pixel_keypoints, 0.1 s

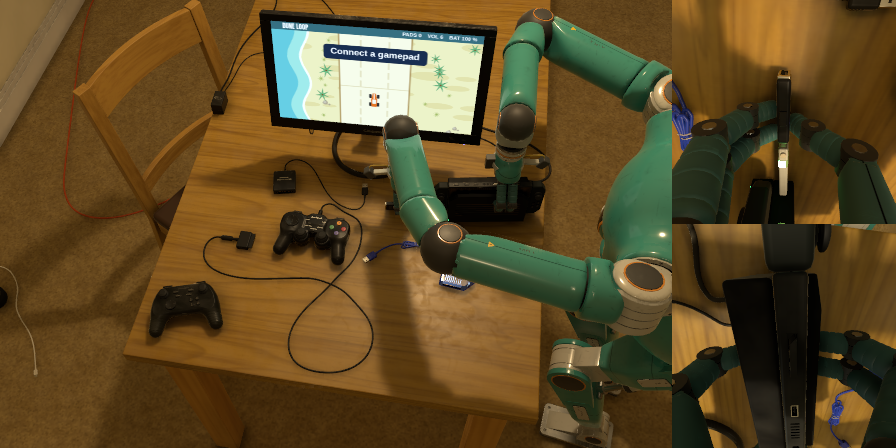R 362 -64 1557, 6 56 83, -3 83 -56, 48, tips 0 -36 134, 12 29 129, -12 29 129. L 156 -46 1624, 10 60 80, 7 -80 59, 4, tips 0 11 145, 12 -11 146, -12 -10 146. Base. Camera 2097, -6 -56 -83

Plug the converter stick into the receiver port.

R670403500661441497663469503t500514496i500489496m500490497 L566418501566464500567474503t500473484i500524488m500523487 B500500500
